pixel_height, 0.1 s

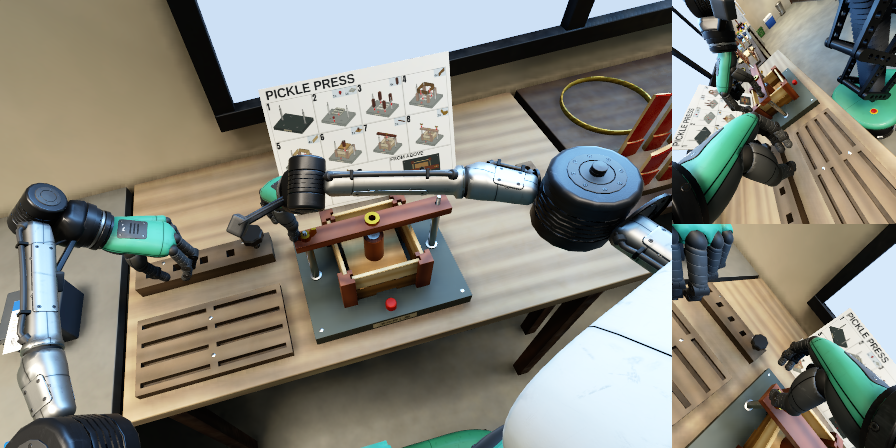R -148 603 438, 1 100 -1, -56 1 83, 39, tips 17 22 124, 24 77 125, 7 77 125, -10 40 66, -21 39 59. L -335 598 349, 0 100 0, -98 0 -22, 19, tips 15 -30 125, 24 -64 125, 7 -64 125, -9 -40 66, -22 -39 59. Base. Camera 796, -8 81 58, 100 10 0

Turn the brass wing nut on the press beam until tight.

R292212218500497500478t501522494i500500500m500500500r500500499l500500500 L173272197500500500499t500500499i500500500m500500500r500500500l500500500 B500500500
